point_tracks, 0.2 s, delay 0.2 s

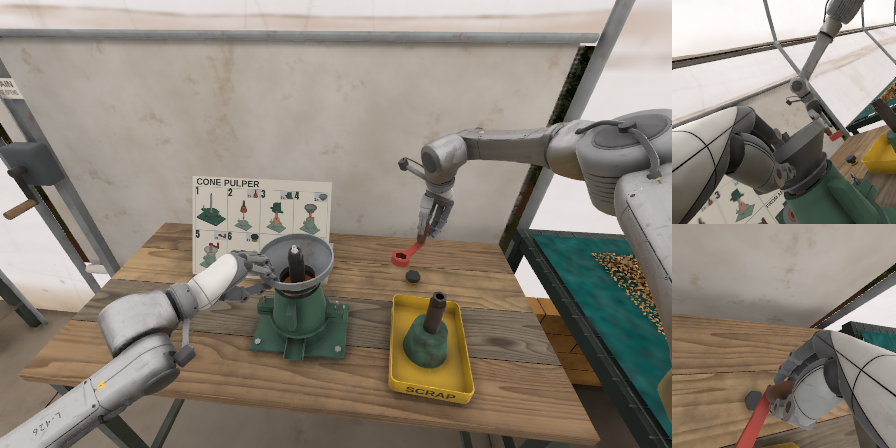R 240 17 823, -24 91 33, 61 -12 78, 19, tips 16 33 134, 25 68 136, 6 68 135, -11 63 132. L -138 119 613, 52 26 81, -49 87 4, 0, tips 18 -46 133, 25 -58 134, 5 -58 134, -12 -62 131. Base. Head -9 36. Camera 1537, 0 -81 -58
0: (438.1, 187.5, 0.784)
1: (419.9, 230.4, 0.808)
2: (425.5, 228.4, 0.839)
3: (0.016, 0.033, 0.134)
4: (0.025, 0.068, 0.136)
5: (0.006, 0.068, 0.135)
6: (-0.011, 0.063, 0.132)
10: (217.7, 274.4, 0.516)
11: (264.8, 285.8, 0.614)
12: (269.5, 277.3, 0.613)
13: (0.018, -0.046, 0.133)
14: (0.025, -0.058, 0.134)
15: (0.005, -0.058, 0.134)
16: (-0.012, -0.062, 0.131)
base: (0.000, 0.000, 0.000)
head: (-0.152, 0.620)

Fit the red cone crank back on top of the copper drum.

0: (438.3, 187.2, 0.783)
1: (421.1, 229.7, 0.813)
2: (424.5, 228.5, 0.832)
3: (0.013, 0.048, 0.129)
4: (0.024, 0.057, 0.132)
5: (0.006, 0.063, 0.133)
10: (219.2, 280.5, 0.523)
11: (265.7, 290.5, 0.620)
12: (270.3, 282.1, 0.620)
13: (0.020, -0.082, 0.112)
14: (0.020, -0.037, 0.123)
15: (0.005, -0.048, 0.129)
16: (-0.012, -0.056, 0.129)
